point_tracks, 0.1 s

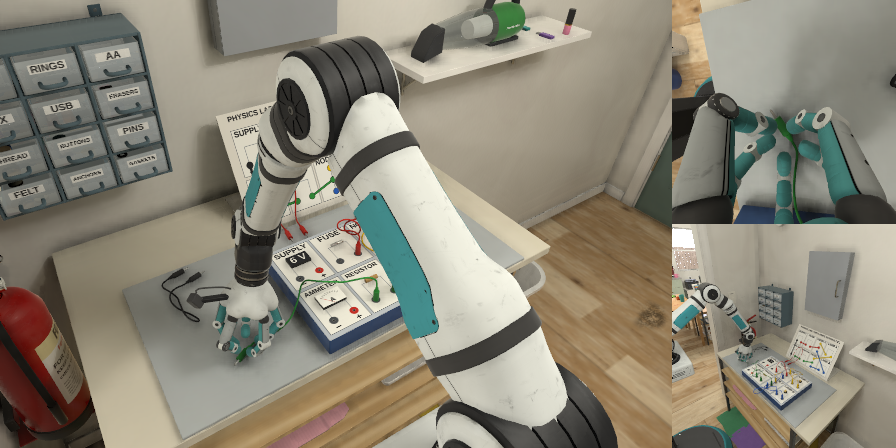R -174 232 944, -15 90 40, 45 -30 84, 36, tips 0 -26 133, 18 -6 142, 15 21 133, -15 21 132, -18 -6 142. Base. Camera 811, 1 -77 -63
0: (248.8, 291.2, 0.895)
1: (234.9, 351.9, 0.920)
2: (252.5, 337.1, 0.967)
3: (0.000, -0.026, 0.133)
4: (0.018, -0.006, 0.142)
5: (0.015, 0.021, 0.133)
6: (-0.015, 0.021, 0.132)
7: (-0.018, -0.006, 0.142)
base: (0.000, 0.000, 0.000)

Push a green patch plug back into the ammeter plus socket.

0: (249.2, 294.8, 0.901)
1: (235.3, 355.1, 0.926)
2: (252.9, 340.1, 0.973)
4: (0.016, -0.005, 0.141)
5: (0.015, 0.021, 0.132)
7: (-0.016, -0.005, 0.141)
